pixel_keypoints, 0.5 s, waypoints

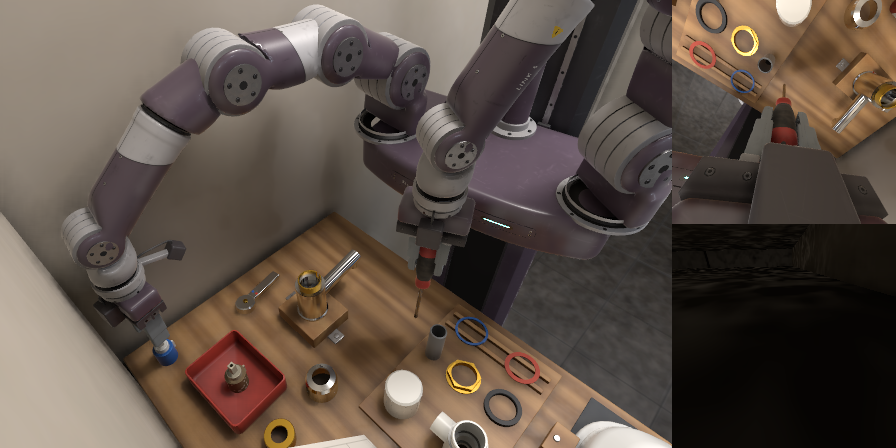R -308 175 724, 2 70 71, -81 -41 43, 36. L 139 57 668, 3 70 71, -94 -22 26, 29. Base. Camera 725, -3 -70 -71

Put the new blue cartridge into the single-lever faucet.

R299613538333685534313660534 L599468500582551494596556505 B500500500
